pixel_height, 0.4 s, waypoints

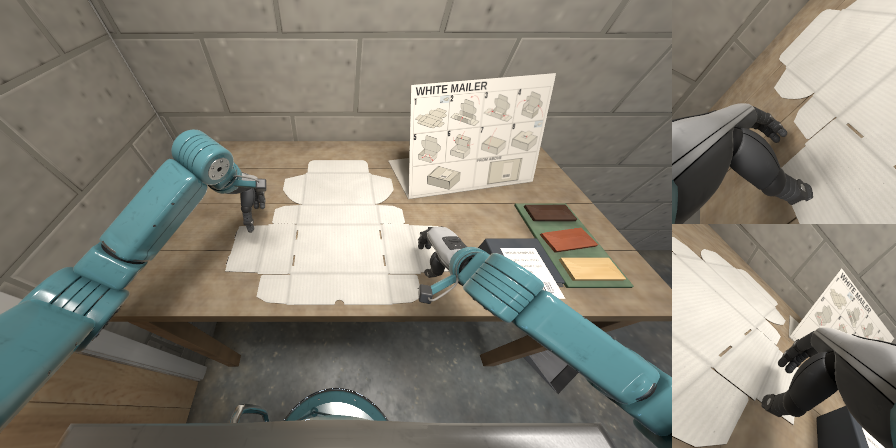R 204 469 275, 0 98 21, 0 -21 98, 47, tips 16 16 124, 21 77 125, 4 78 125. L -200 451 388, 0 98 -21, 0 -21 -98, 77, tips 15 0 124, 21 -91 125, 4 -92 125. Base. Head 0 52. Camera 521, 0 78 62, 100 0 0

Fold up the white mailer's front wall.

R426257052500500500501t500500500i500500500m500499500 L256215062500500500485t500492500i500507500m500508500 B500500500 E501500
